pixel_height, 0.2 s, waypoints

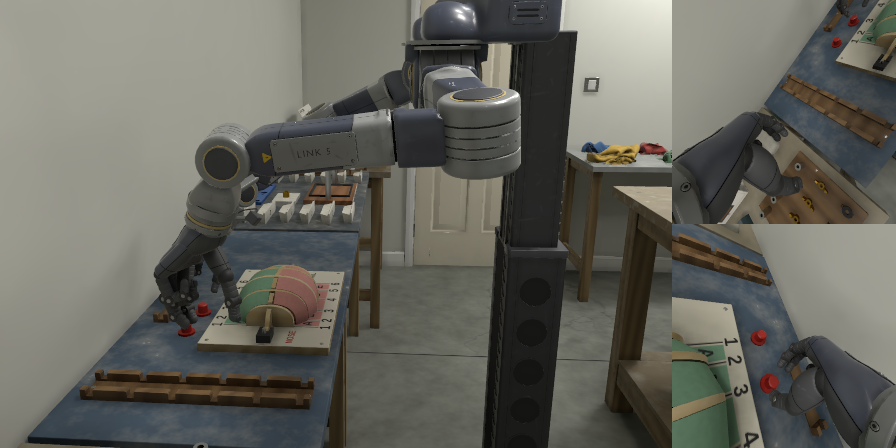R -299 515 1270, 0 100 0, -76 0 -65, 36, tips 15 21 124, 24 72 125, 6 72 125, -10 40 66, -22 39 59. L -177 352 779, 24 97 -11, 87 -26 -41, 66, tips 15 -6 124, 24 -87 126, 6 -88 125, -10 -40 66, -21 -39 60. Base. Camera 553, 0 27 96, 100 1 0

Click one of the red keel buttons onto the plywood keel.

R201292032500500500501t500500500i500500500m500500500r500501500l500500500 L209314201500500500501t500500500i500500500m500500500r500500500l500500500 B500500500
